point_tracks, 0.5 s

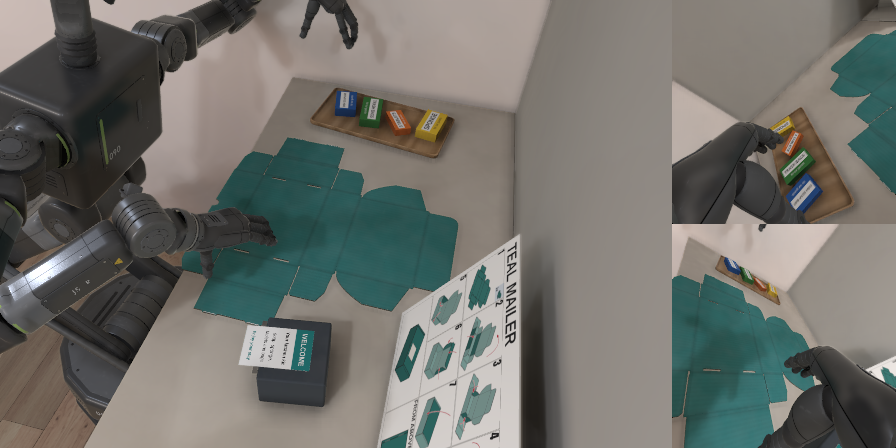R -177 50 983, 12 60 79, 76 -57 32, 96, tips 15 -12 123, 21 106 124, 4 106 125, -13 107 122, -28 104 102. L -23 -443 1335, -4 70 71, -94 -26 20, 96, tips 15 12 123, 21 -106 124, 4 -106 125, -13 -107 122, -28 -104 102. Base. Camera 1674, 4 -70 -71
0: (214.4, 209.3, 0.888)
1: (206.9, 271.3, 0.964)
2: (260.7, 232.4, 1.001)
3: (0.015, -0.012, 0.123)
4: (0.021, 0.106, 0.124)
5: (0.004, 0.106, 0.125)
6: (-0.013, 0.107, 0.122)
7: (-0.028, 0.104, 0.102)
10: (327.0, -13.1, 1.250)
11: (302.8, 32.7, 1.347)
12: (348.5, 42.1, 1.323)
13: (0.015, 0.012, 0.123)
14: (0.021, -0.106, 0.124)
15: (0.004, -0.106, 0.125)
16: (-0.013, -0.107, 0.122)
17: (-0.028, -0.104, 0.102)
base: (0.000, 0.000, 0.000)

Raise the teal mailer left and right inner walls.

0: (214.4, 209.3, 0.888)
1: (206.9, 271.3, 0.964)
2: (260.7, 232.5, 1.001)
10: (327.0, -13.1, 1.250)
11: (307.4, 33.6, 1.344)
12: (343.8, 41.1, 1.325)
14: (0.016, -0.106, 0.124)
15: (0.006, -0.044, 0.079)
16: (-0.010, -0.040, 0.069)
17: (-0.020, -0.037, 0.064)
